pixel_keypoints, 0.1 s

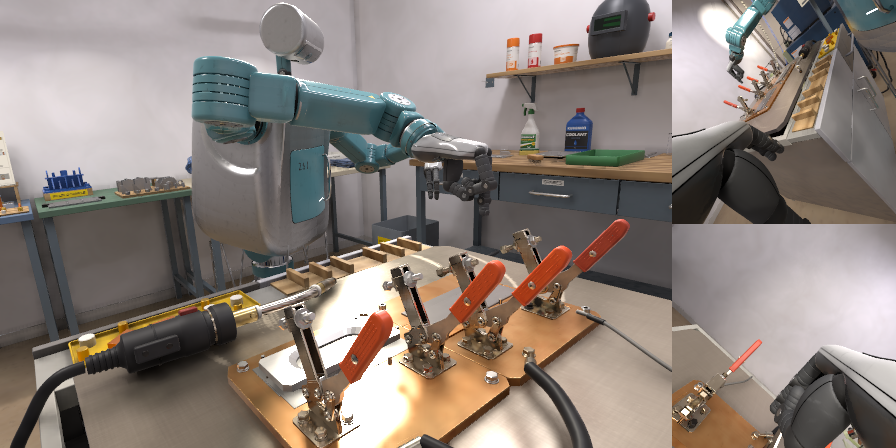R 219 -24 623, 28 96 -8, 53 -23 -81, 0, tips 21 44 80, 17 48 125, 6 43 74. L 300 -91 1296, 3 100 7, 17 -8 98, 96, tips 15 12 123, 21 -106 124, 4 -106 125. Base. Camera 1119, -6 -97 -24

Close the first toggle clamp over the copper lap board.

R653364468675480463687474462t500500500i500500500m500500500 L594398500593455500595456500
